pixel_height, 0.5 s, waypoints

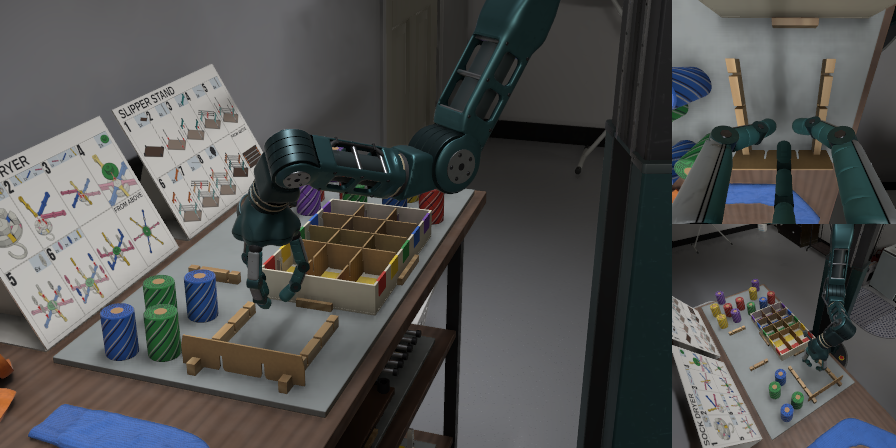R -113 627 1233, 1 100 1, 63 0 -77, 23, tips 0 -20 153, 18 10 153, -17 10 153. Base. Camera 729, -1 39 92, 100 2 0

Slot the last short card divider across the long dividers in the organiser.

R240323096499500500501t500499500i501500500m501500500 B500500500
